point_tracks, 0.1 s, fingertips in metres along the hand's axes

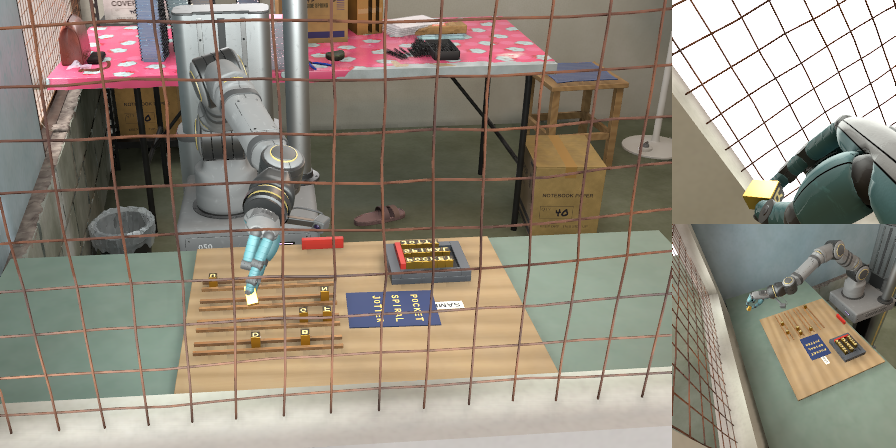R -108 80 1019, -23 95 -23, 3 -23 -97, 4, tips 13 27 104, 13 50 105, 6 37 53. Base. Camera 743, -1 -89 -45
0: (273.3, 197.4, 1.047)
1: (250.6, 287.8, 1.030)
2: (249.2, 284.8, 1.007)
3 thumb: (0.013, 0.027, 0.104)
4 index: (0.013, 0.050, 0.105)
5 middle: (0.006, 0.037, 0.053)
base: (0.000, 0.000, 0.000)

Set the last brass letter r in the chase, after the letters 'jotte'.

0: (275.4, 199.7, 1.055)
1: (267.2, 291.4, 1.037)
2: (268.0, 289.2, 1.017)
3 thumb: (0.014, 0.039, 0.101)
4 index: (0.015, 0.038, 0.101)
5 middle: (0.005, 0.037, 0.053)
